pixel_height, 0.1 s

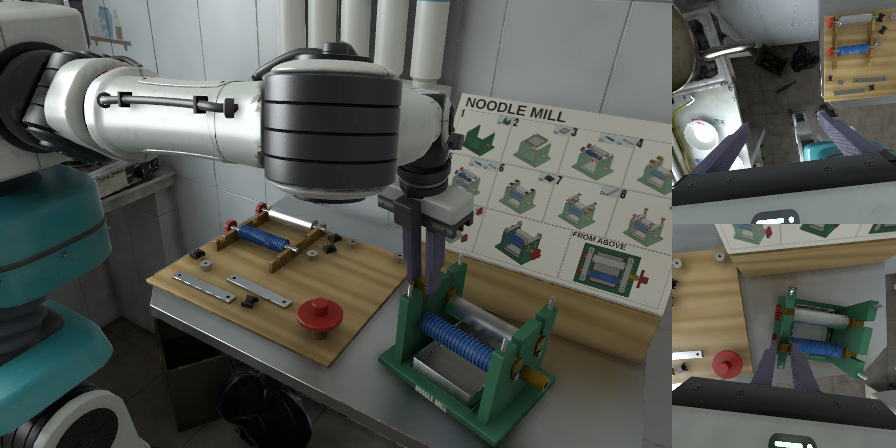R 143 417 603, 13 99 11, 68 0 -73, 24. L -524 172 958, 0 100 0, 87 0 -49, 128. Base. Camera 578, 1 47 88, 100 -2 0

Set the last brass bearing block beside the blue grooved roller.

R421288142500500500476 L061059406 B500500500
